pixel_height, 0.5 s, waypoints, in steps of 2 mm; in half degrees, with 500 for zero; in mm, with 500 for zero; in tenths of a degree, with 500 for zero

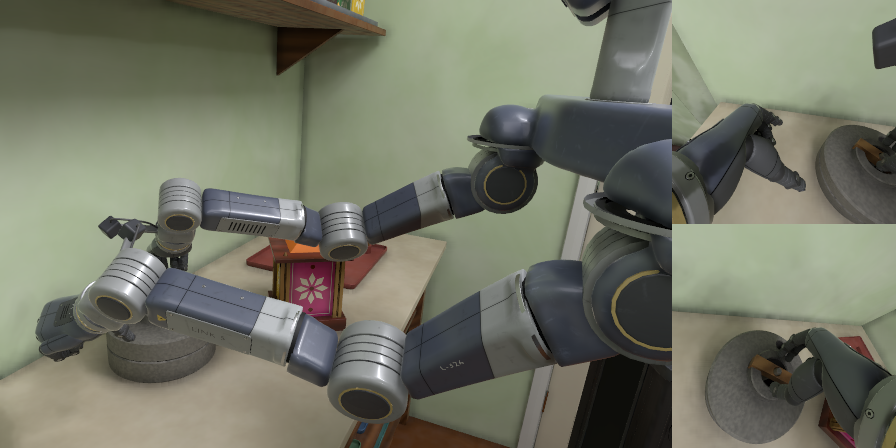R -307 423 809, -3 100 0, -48 -1 88, 42, tips 15 19 124, 24 75 126, 6 76 126, -10 42 58, -22 40 53. L -351 406 627, -6 79 61, 100 1 8, 66, tips 15 10 124, 15 -100 126, 6 -44 74, -10 -40 66, -22 -39 60. Base. Camera 1354, 2 31 95, 100 -7 0

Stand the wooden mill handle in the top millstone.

R176238511500503500511t500494500i500506500m500505500r500497506l500499505 L089334474500500500499t499500500i500497499m500500500r500500500l500500500 B500500500
